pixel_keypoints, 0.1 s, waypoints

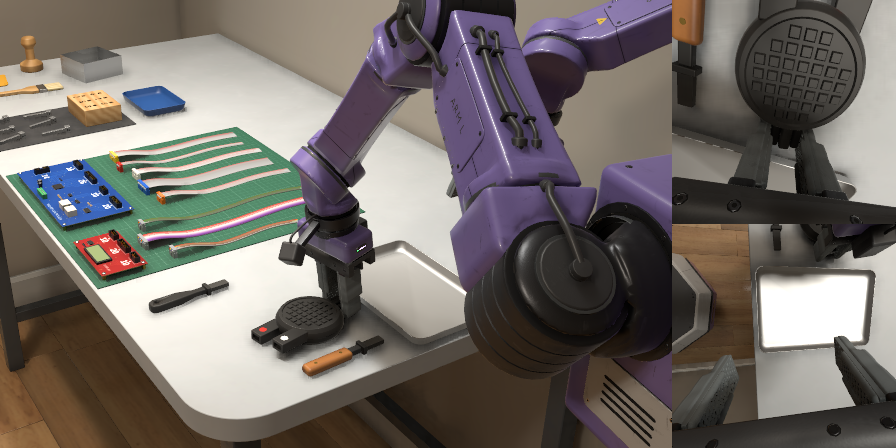R 192 -19 1162, -28 81 51, -67 -55 51, 94. L 8 104 1245, 9 84 54, -69 -34 64, 26. Camera 681, 2 -89 -46

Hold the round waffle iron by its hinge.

R686352500684512500617440500 L498503499501609493511618506
